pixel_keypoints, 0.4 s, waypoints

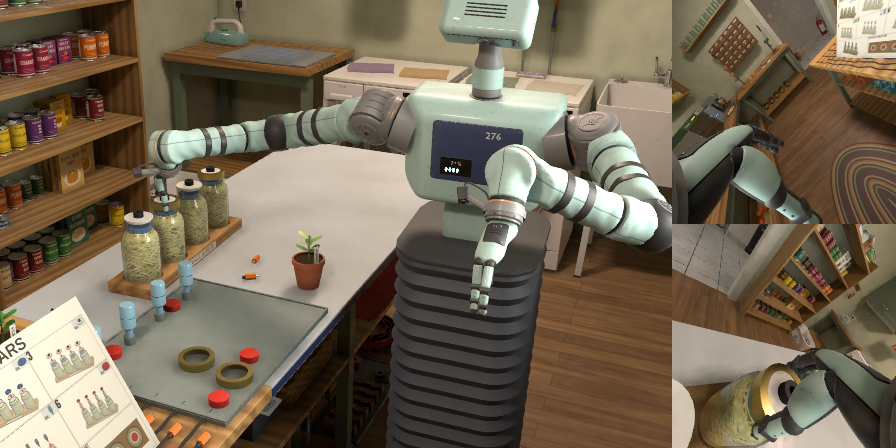R -429 -52 1980, 2 91 41, -34 -38 86, 65, tips 15 2 105, 18 80 106, 3 80 105. L 232 110 1247, -2 92 39, 34 -36 87, 81, tips 13 10 103, 18 -89 104, 3 -90 105. Base. Camera 901, 2 -92 -39

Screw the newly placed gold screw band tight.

R324403502330479504328464499t507540494i497472499m501487500 L651498500650582500638624500 B500500500
